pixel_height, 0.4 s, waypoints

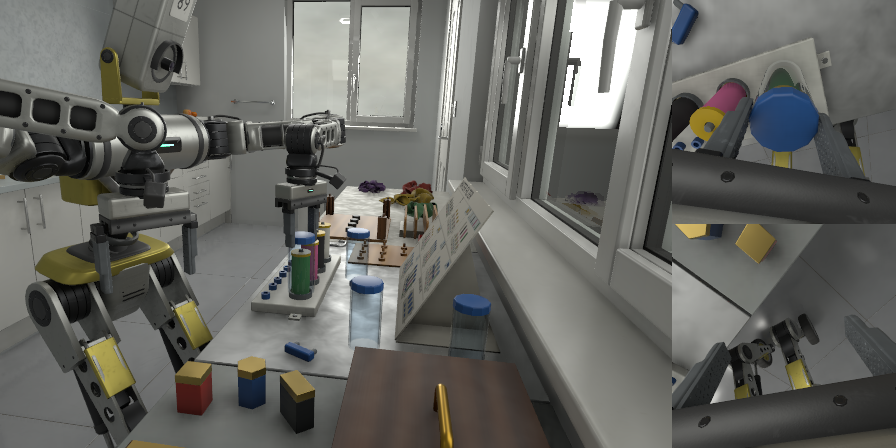R -263 239 627, 0 100 0, -72 0 -69, 110. L -66 266 941, 1 100 0, -63 0 -78, 58. Base. Camera 420, 1 24 97, 100 -3 0

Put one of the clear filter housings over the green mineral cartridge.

R150273181 L301240149500533500490 B499500500
